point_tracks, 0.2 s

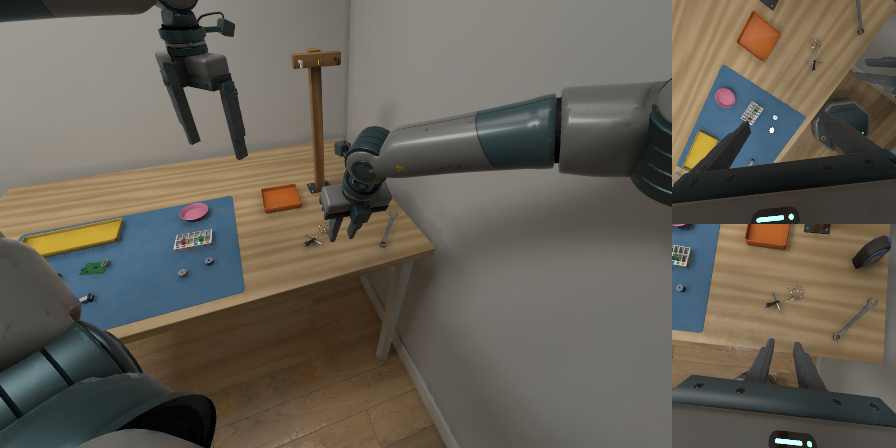R 13 23 660, -17 50 85, 95 -15 28, 36. L -250 -166 588, 0 75 66, 87 32 -37, 128. Camera 582, 0 -75 -66
0: (351.9, 204.4, 0.558)
1: (329.4, 234.8, 0.652)
2: (351.7, 231.0, 0.668)
10: (196.6, 81.2, 0.509)
11: (241.8, 151.5, 0.561)
12: (191.0, 136.1, 0.615)

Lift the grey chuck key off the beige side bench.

0: (339.9, 210.8, 0.622)
1: (318.1, 235.9, 0.716)
2: (337.0, 229.3, 0.738)
10: (196.8, 81.3, 0.509)
11: (241.9, 151.6, 0.561)
12: (191.1, 136.2, 0.615)
